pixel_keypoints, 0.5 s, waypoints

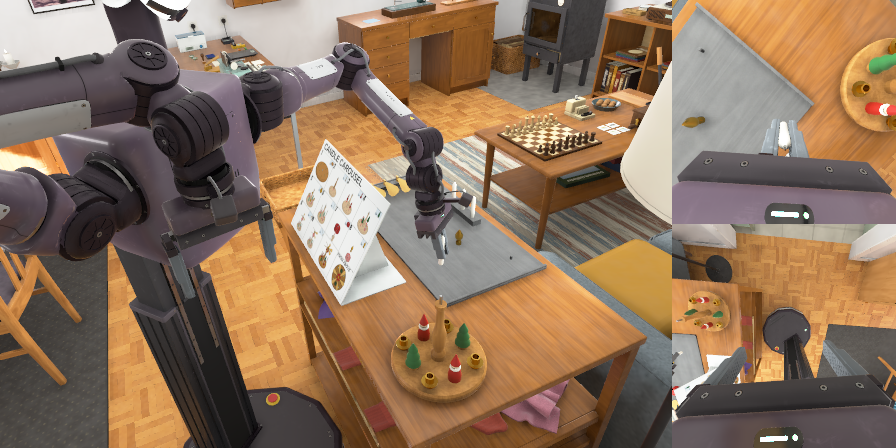R -145 62 651, 9 82 57, -85 36 -39, 110. L 265 69 1178, 30 85 43, -54 52 -66, 11. Base. Camera 1651, -9 -82 -57

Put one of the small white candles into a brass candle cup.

R373456499 L593530406598602408605597398 B500500500
